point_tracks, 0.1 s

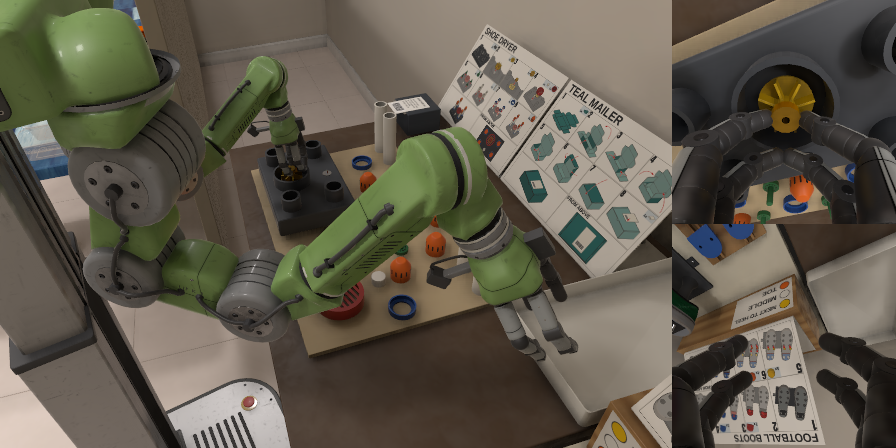R 255 117 613, 61 67 43, 18 -64 75, 60, tips 18 -38 147, 18 38 147, -18 38 147, -18 -38 147. L -100 -147 1307, 22 75 63, 7 -65 75, 19, tips 18 19 147, 18 -16 146, -18 -6 143, -18 6 143. Base. Camera 839, -6 -76 -65
0: (500.3, 256.0, 0.562)
1: (551.5, 347.4, 0.583)
2: (542.9, 295.4, 0.643)
3: (0.018, -0.038, 0.147)
4: (0.018, 0.038, 0.147)
5: (-0.018, 0.038, 0.147)
6: (-0.018, -0.038, 0.147)
10: (283.0, 125.2, 1.232)
11: (297.2, 161.5, 1.322)
12: (295.2, 170.2, 1.293)
13: (0.018, 0.019, 0.147)
14: (0.018, -0.016, 0.146)
15: (-0.018, -0.006, 0.143)
16: (-0.018, 0.006, 0.143)
base: (0.000, 0.000, 0.000)

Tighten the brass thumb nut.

0: (500.2, 256.0, 0.562)
1: (551.3, 347.5, 0.583)
2: (542.8, 295.2, 0.643)
10: (282.9, 125.1, 1.233)
11: (297.2, 165.5, 1.309)
12: (291.7, 170.2, 1.294)
13: (0.018, 0.007, 0.142)
14: (0.018, -0.002, 0.140)
15: (-0.018, -0.003, 0.141)
16: (-0.018, 0.003, 0.141)
